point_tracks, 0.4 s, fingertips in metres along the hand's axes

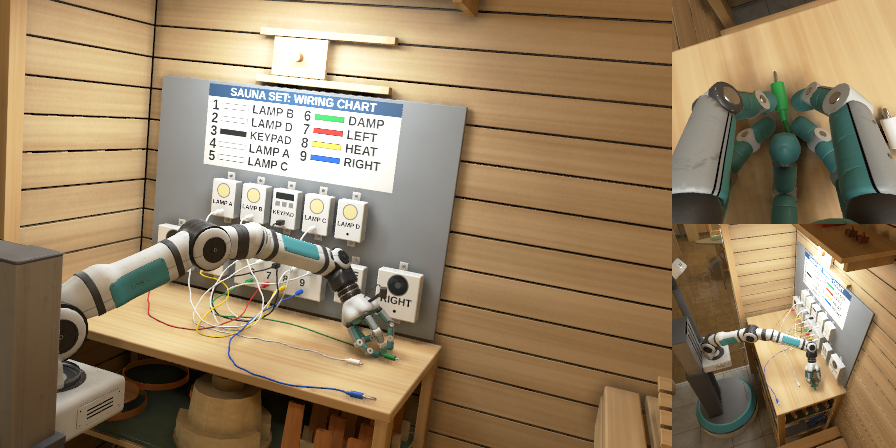R 112 319 1701, 47 85 -23, -87 49 2, 25, tips 0 -24 147, 24 -8 147, 10 13 146, 13 -17 93, -16 -5 146. Base. Camera 609, 11 -98 -17
0: (356.6, 307.2, 1.729)
1: (386.9, 344.6, 1.701)
2: (371.4, 353.1, 1.702)
3 thumb: (0.000, -0.024, 0.147)
4 index: (0.024, -0.008, 0.147)
5 middle: (0.010, 0.013, 0.146)
6 ring: (0.013, -0.017, 0.093)
7 little: (-0.016, -0.005, 0.146)
base: (0.000, 0.000, 0.000)

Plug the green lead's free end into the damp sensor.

0: (357.3, 299.5, 1.723)
1: (387.8, 336.9, 1.696)
2: (372.4, 345.5, 1.696)
3 thumb: (0.000, -0.025, 0.147)
6 ring: (0.013, -0.017, 0.094)
